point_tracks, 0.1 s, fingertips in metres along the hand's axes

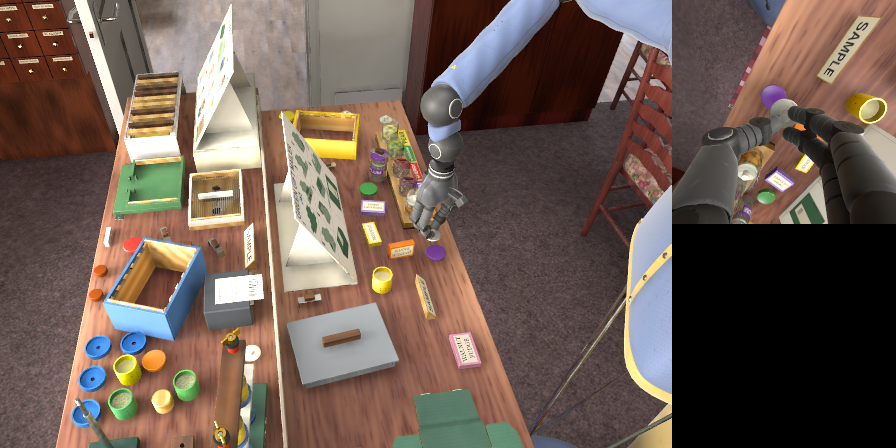R 246 6 1472, 0 70 72, -80 43 -42, 4, tips 0 -15 176, 15 14 178, -15 9 177. Base. Camera 1956, 0 -70 -72
0: (436.5, 191.0, 1.386)
1: (433.9, 223.3, 1.477)
2: (427.1, 227.3, 1.467)
3 thumb: (0.000, -0.015, 0.176)
4 index: (0.015, 0.014, 0.178)
5 middle: (-0.015, 0.009, 0.177)
base: (0.000, 0.000, 0.000)

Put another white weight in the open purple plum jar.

0: (430.3, 173.9, 1.414)
1: (427.5, 206.9, 1.504)
2: (421.9, 210.1, 1.496)
3 thumb: (0.000, -0.012, 0.175)
4 index: (0.015, 0.010, 0.176)
